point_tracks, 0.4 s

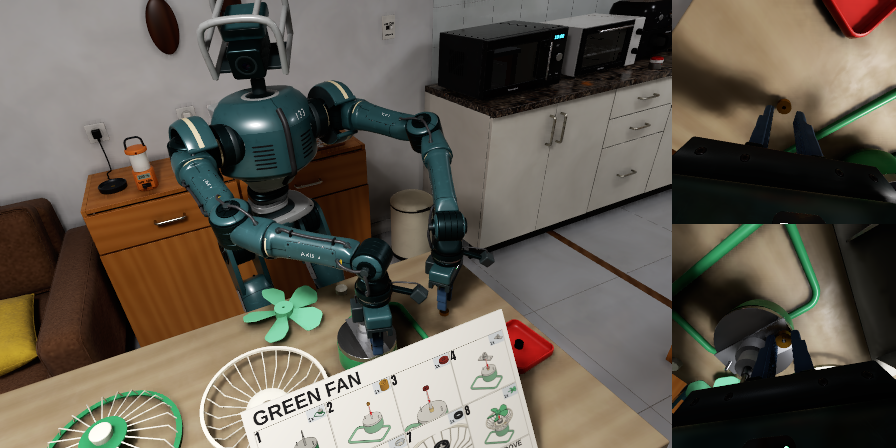R 81 240 875, 8 85 52, 9 51 -86, 20. L 258 181 1035, 9 85 52, -49 49 -72, 29. Base. Camera 759, -9 -85 -52
0: (373.2, 296.7, 0.813)
1: (373.8, 335.0, 0.892)
2: (377.3, 349.9, 0.857)
10: (446.0, 258.6, 0.972)
11: (440.4, 305.6, 1.017)
12: (446.7, 293.0, 1.052)
base: (0.000, 0.000, 0.000)

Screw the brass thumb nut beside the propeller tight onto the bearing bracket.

0: (373.3, 296.8, 0.812)
1: (378.9, 339.5, 0.880)
2: (372.2, 345.3, 0.869)
10: (445.9, 258.4, 0.972)
11: (440.3, 305.5, 1.017)
12: (446.6, 292.8, 1.052)
